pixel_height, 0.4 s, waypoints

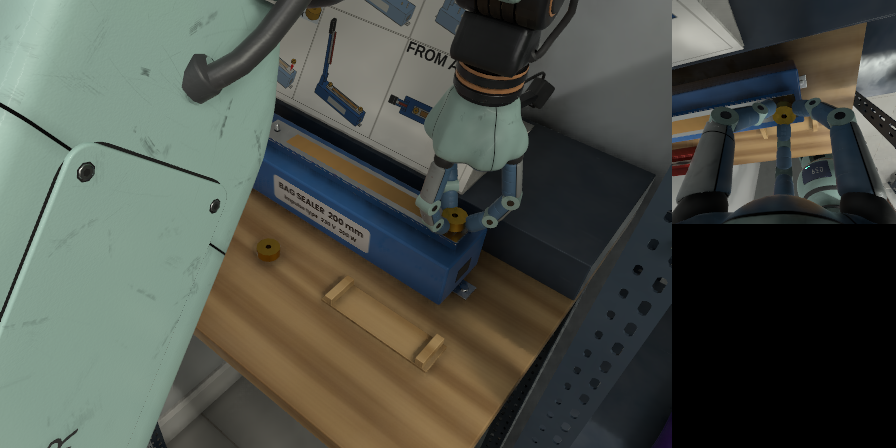R 142 417 448, 0 100 -1, 14 0 -99, 22, tips 0 -19 146, 16 10 146, -16 9 147. Base. Camera 517, 3 70 72, 100 -4 0

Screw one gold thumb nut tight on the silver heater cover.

R454213100500563499486t500503499i497498499m503498499 B500500500
